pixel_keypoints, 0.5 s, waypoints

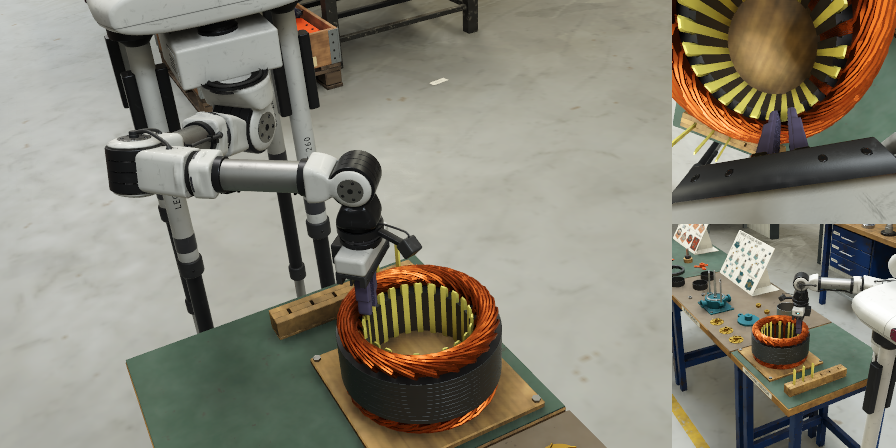R 50 123 1218, 10 84 54, -37 53 -76, 12. Base. Camera 1725, -11 -83 -54

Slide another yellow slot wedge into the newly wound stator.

R523521500535602504526628496 B500500500
